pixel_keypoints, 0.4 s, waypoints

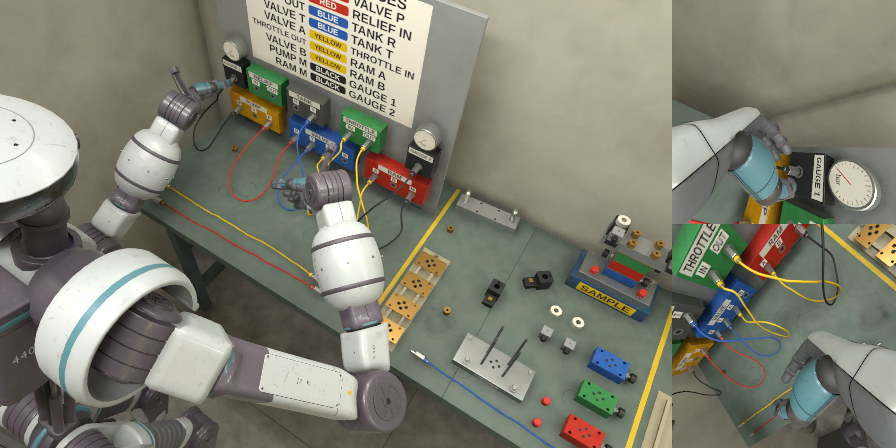R -135 -87 1356, -81 -18 55, 46 39 80, 16, tips 21 33 153, 23 83 155, 8 54 93. L -351 -421 1598, 66 -46 59, 66 0 -75, 39, tips 20 -28 153, 34 -87 155, 9 -87 154. Base. Camera 2067, 2 -59 -80

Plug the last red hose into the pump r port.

R484459499442443497452454502t500500500i500500500m500500500 L348312494385291496377296492t501499501i500500500m500500501 B500500500
